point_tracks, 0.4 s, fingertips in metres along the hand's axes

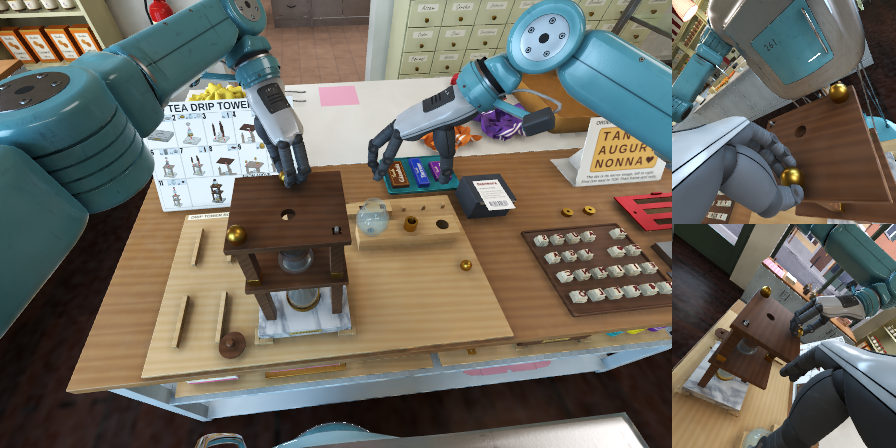R 117 -81 473, 0 63 77, -99 -13 10, 90, tips 15 -7 124, 23 96 127, 7 100 125. L -83 -86 496, 2 65 76, -63 -58 51, 19, tips 15 -31 124, 24 -65 125, 6 -64 125. Base. Camera 1439, 0 -63 -78
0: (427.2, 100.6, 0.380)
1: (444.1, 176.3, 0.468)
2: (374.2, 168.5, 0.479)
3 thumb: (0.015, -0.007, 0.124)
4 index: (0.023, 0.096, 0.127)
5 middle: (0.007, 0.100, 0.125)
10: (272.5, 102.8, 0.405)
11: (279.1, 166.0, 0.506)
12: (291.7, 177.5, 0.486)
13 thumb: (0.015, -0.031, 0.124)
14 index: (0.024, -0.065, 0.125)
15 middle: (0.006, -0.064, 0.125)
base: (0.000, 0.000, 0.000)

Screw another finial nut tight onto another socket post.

0: (427.6, 100.8, 0.380)
1: (444.5, 176.5, 0.467)
2: (374.4, 168.6, 0.478)
3 thumb: (0.015, -0.006, 0.124)
4 index: (0.024, 0.100, 0.125)
10: (272.5, 102.8, 0.405)
11: (278.9, 165.8, 0.506)
12: (292.0, 177.7, 0.486)
13 thumb: (0.015, -0.029, 0.124)
14 index: (0.024, -0.066, 0.125)
15 middle: (0.006, -0.065, 0.125)
